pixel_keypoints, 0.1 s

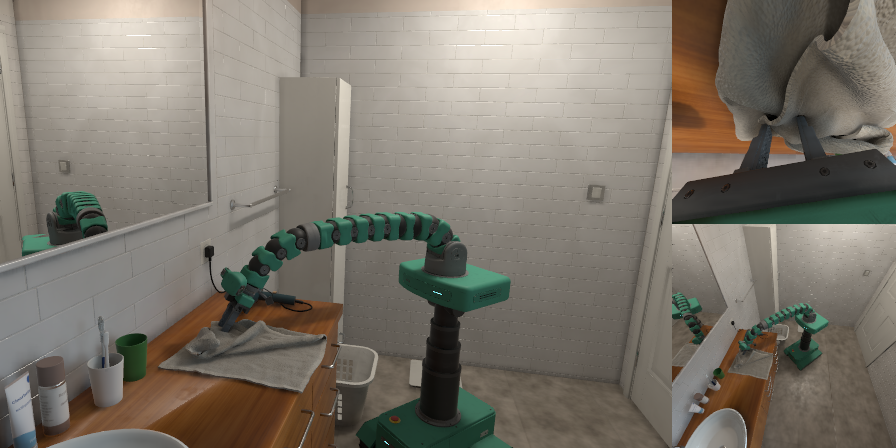R -346 314 1348, -51 86 -6, 43 19 -88, 36. Camera 799, 3 -98 -20

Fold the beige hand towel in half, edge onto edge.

R409589496387633499391645493
